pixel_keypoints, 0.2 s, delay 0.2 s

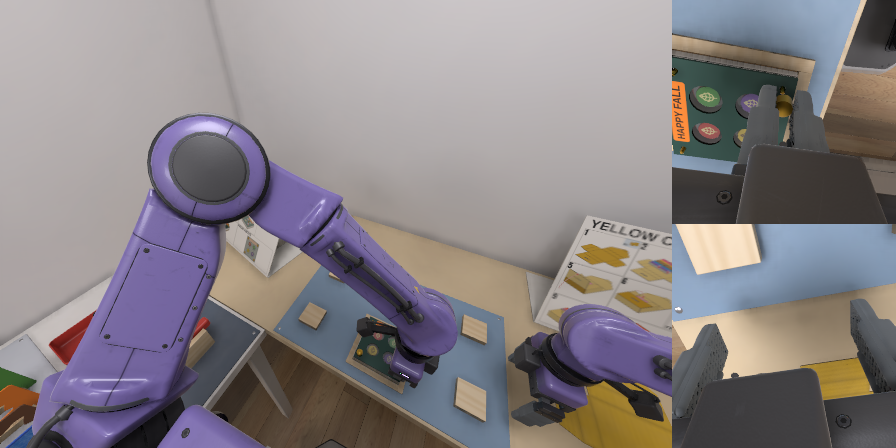R 358 314 433, 0 77 64, 47 -57 68, 94. L 135 303 469, 0 77 64, -47 56 -68, 13. Base. Camera 591, 0 -77 -64

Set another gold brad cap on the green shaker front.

R722707500 L572684533559725538561712518 B500500500
